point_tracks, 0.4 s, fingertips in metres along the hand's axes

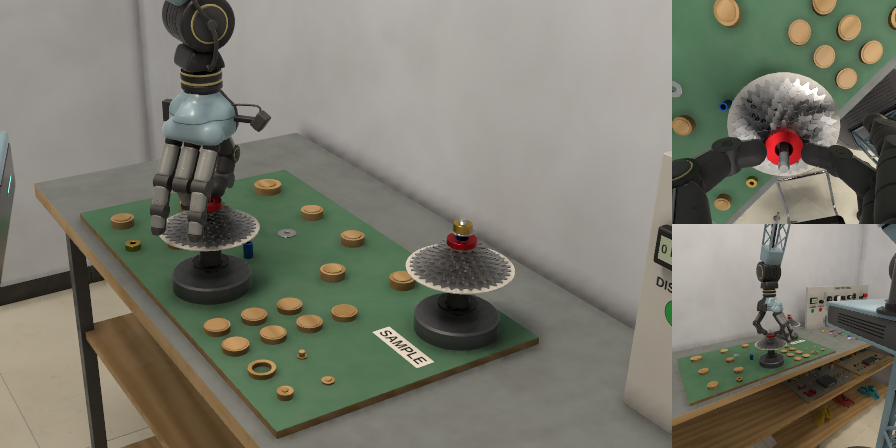R -193 -35 1454, 0 91 42, -36 39 -85, 33, tips 0 -29 158, 30 95 177, 0 27 160, -30 95 177. Camera 740, 1 -91 -42
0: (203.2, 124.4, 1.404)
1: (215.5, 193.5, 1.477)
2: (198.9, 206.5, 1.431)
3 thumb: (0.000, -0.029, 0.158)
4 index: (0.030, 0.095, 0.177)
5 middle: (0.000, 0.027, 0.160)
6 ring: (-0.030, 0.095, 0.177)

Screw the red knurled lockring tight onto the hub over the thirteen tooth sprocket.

0: (203.3, 125.0, 1.405)
1: (217.2, 192.8, 1.482)
2: (197.4, 208.5, 1.427)
3 thumb: (0.000, -0.036, 0.158)
5 middle: (0.000, 0.034, 0.160)
